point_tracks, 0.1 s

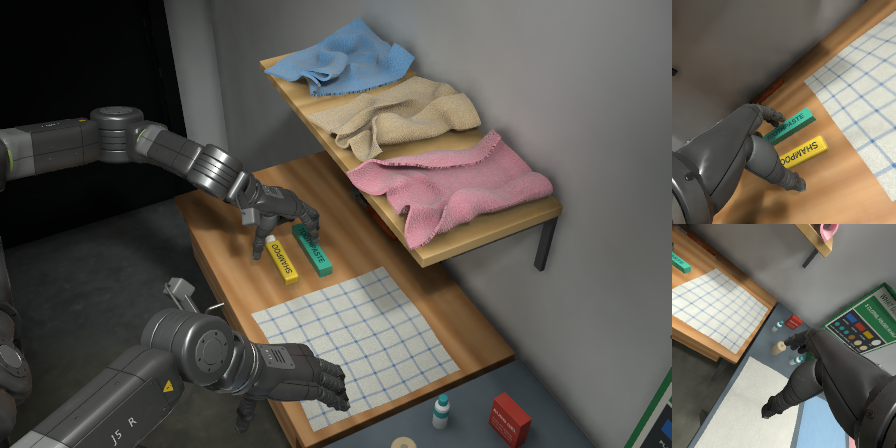R -60 223 913, 0 73 68, 89 -31 33, 96, tips 15 -12 123, 21 106 124, 4 106 125, -13 107 122, -28 104 102. L -92 36 1346, 1 73 68, -89 31 -32, 96, tips 15 9 124, 24 -103 125, 7 -103 125, -10 -40 65, -21 -39 60. Base. Camera 1771, -1 -73 -68
0: (281.0, 343.4, 0.832)
1: (242.1, 422.6, 0.895)
2: (328.4, 386.4, 0.932)
3: (0.015, -0.012, 0.123)
4: (0.021, 0.106, 0.124)
5: (0.004, 0.106, 0.125)
6: (-0.013, 0.107, 0.122)
7: (-0.028, 0.104, 0.102)
10: (280.5, 192.4, 1.264)
11: (254.8, 253.1, 1.327)
12: (313.4, 232.7, 1.364)
13: (0.015, 0.009, 0.124)
14: (0.024, -0.103, 0.125)
15: (0.007, -0.103, 0.125)
16: (-0.010, -0.040, 0.065)
17: (-0.021, -0.039, 0.060)
base: (0.000, 0.000, 0.000)

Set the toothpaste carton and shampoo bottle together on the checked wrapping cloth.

0: (280.9, 343.5, 0.832)
1: (242.0, 422.8, 0.894)
2: (328.4, 386.5, 0.932)
10: (282.9, 191.4, 1.265)
11: (257.2, 252.1, 1.328)
12: (315.6, 231.8, 1.365)
15: (0.006, -0.103, 0.125)
16: (-0.010, -0.041, 0.066)
